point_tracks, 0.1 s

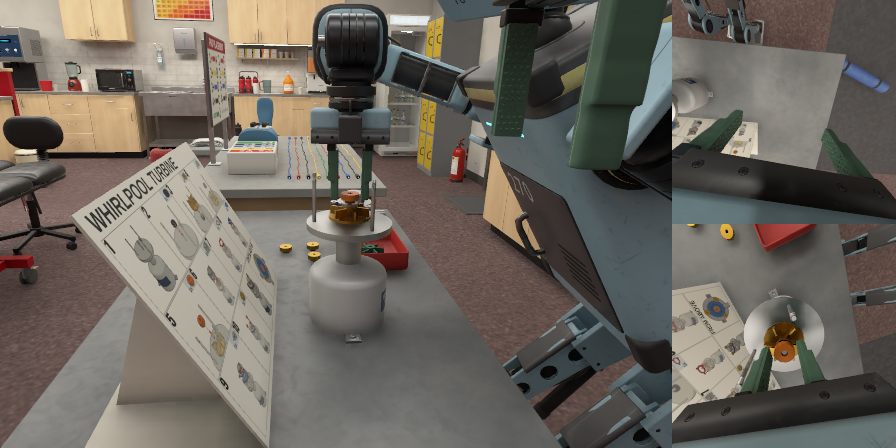R 21 -50 648, -1 95 32, 100 2 -5, 35. L 123 -57 255, -2 95 32, -4 32 -95, 110. Base. Camera 375, 1 -95 -32
0: (350.0, 107.9, 0.610)
1: (330.7, 189.6, 0.649)
2: (366.8, 190.3, 0.647)
10: (582.7, -114.8, 0.216)
11: (602.1, 143.7, 0.194)
12: (504.9, 117.5, 0.317)
base: (0.000, 0.000, 0.000)

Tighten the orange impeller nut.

0: (350.5, 108.3, 0.609)
1: (332.2, 192.1, 0.638)
2: (365.1, 188.8, 0.658)
10: (582.9, -114.6, 0.216)
11: (602.4, 144.0, 0.194)
12: (505.1, 117.7, 0.317)
